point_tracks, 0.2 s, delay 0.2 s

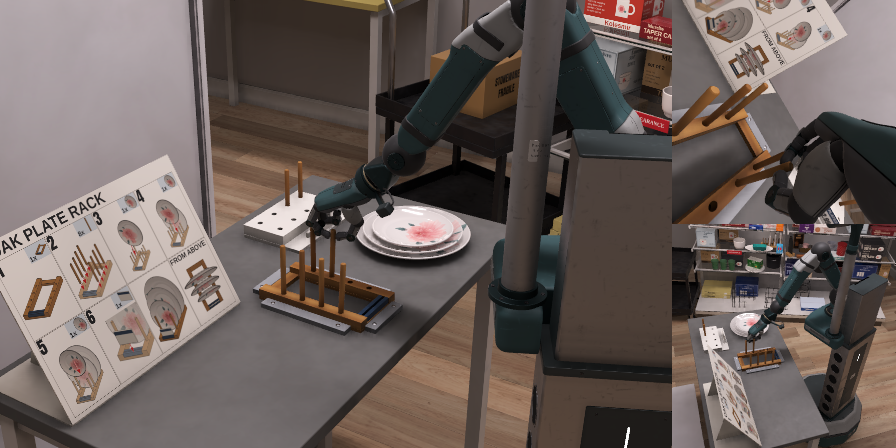R -7 28 1807, -5 79 61, -96 -21 18, 2, tips 18 33 106, 19 57 108, 7 44 63. Base. Camera 939, 0 -89 -45
0: (334.9, 185.9, 1.734)
1: (337.3, 239.4, 1.805)
2: (325.7, 236.9, 1.810)
3: (0.018, 0.033, 0.106)
4: (0.019, 0.057, 0.108)
5: (0.007, 0.044, 0.063)
base: (0.000, 0.000, 0.000)

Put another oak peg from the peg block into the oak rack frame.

0: (331.6, 164.3, 1.732)
1: (336.8, 219.3, 1.803)
2: (320.4, 215.6, 1.809)
3: (0.018, 0.028, 0.107)
4: (0.018, 0.066, 0.108)
5: (0.006, 0.044, 0.072)
